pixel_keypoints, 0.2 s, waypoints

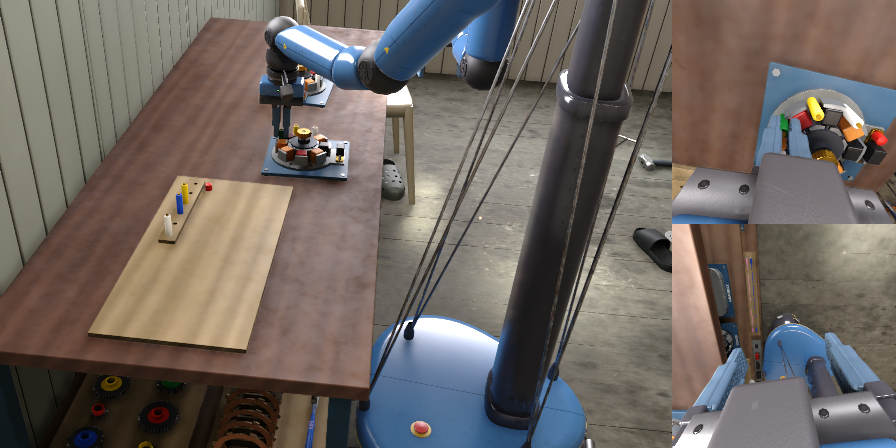R 269 -394 1846, -5 83 55, 99 -2 13, 94. L -124 -212 1624, -6 83 56, 100 6 2, 11. Base. Camera 783, 5 -83 -55

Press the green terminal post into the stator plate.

R609203500 L446285499450359498441359499 B500500500
